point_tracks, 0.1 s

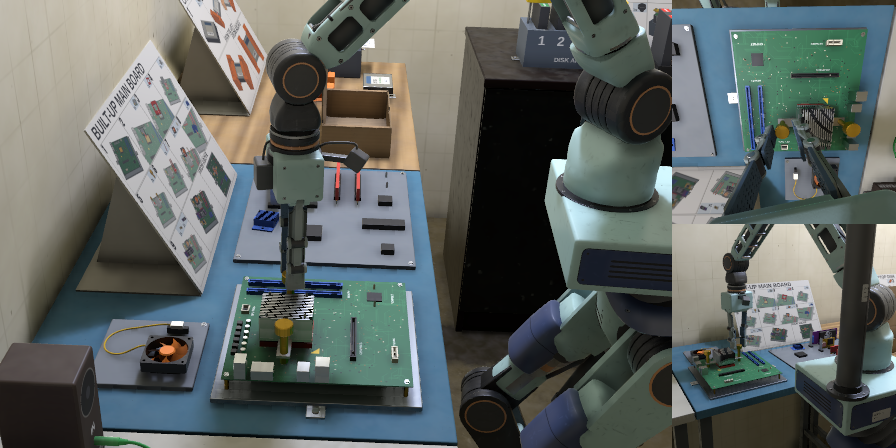R -60 59 1200, -4 88 48, 22 47 -85, 31. Base. Camera 727, 3 -88 -48
0: (292.8, 187.8, 1.143)
1: (288.3, 256.8, 1.221)
2: (294.9, 275.8, 1.178)
base: (0.000, 0.000, 0.000)

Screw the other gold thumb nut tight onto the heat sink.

0: (292.0, 187.2, 1.142)
1: (279.9, 258.1, 1.216)
2: (302.3, 273.5, 1.182)
